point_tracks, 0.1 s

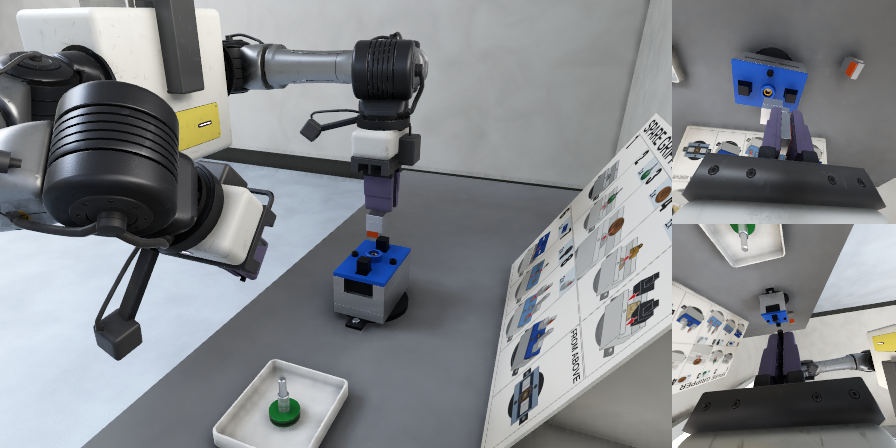R -84 29 443, 29 39 87, -92 -15 37, 4. L 64 -35 664, 2 92 40, 43 -36 82, 11. Base. Camera 390, -2 -92 -40
0: (167.9, 198.8, 0.338)
1: (256.1, 256.5, 0.438)
2: (234.1, 251.9, 0.447)
10: (382.5, 111.9, 0.617)
11: (384.5, 194.8, 0.677)
12: (376.7, 201.9, 0.651)
base: (0.000, 0.000, 0.000)

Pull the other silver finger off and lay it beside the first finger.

0: (168.2, 198.4, 0.338)
1: (254.3, 255.8, 0.439)
2: (236.2, 252.0, 0.447)
10: (395.2, 107.0, 0.658)
11: (394.6, 186.5, 0.715)
12: (390.2, 190.6, 0.698)
